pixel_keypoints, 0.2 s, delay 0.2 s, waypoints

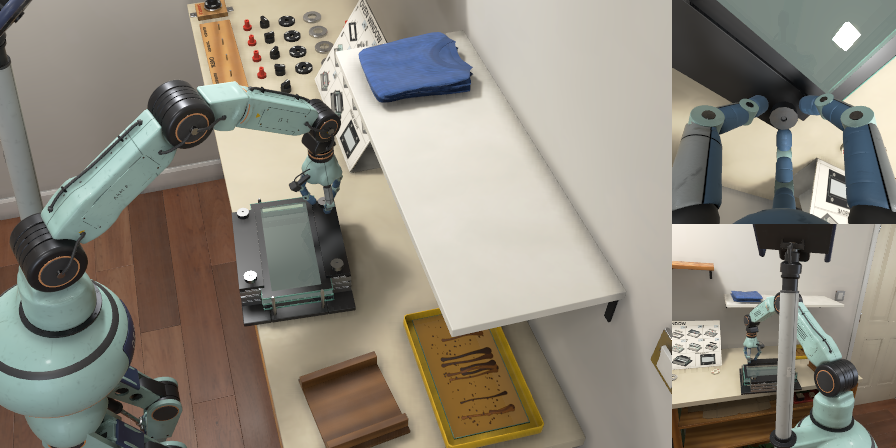R -30 -56 1965, 3 68 73, -31 -69 65, 37, tips 0 -27 147, 23 13 146, -23 13 147. Base. Camera 1491, -3 -68 -73

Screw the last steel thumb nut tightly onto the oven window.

R485410500496468506477460494i499500500m500499500 B500500500
